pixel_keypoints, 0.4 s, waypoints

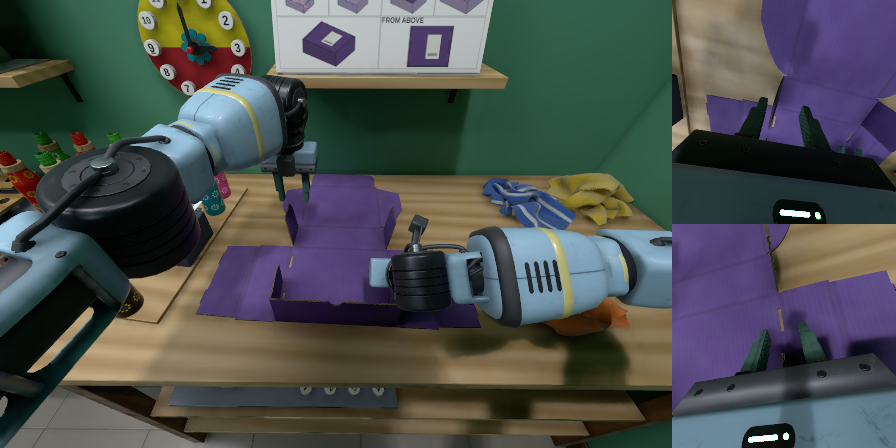R 117 96 547, 3 11 99, 100 4 -3, 40. L -96 -66 593, 0 73 68, 100 3 -3, 45. Base. Head 0 43. Camera 1251, 0 -73 -68

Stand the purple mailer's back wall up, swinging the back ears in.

R566581523540569519568571518 L452418559469483551448482550 B500501500 E499500
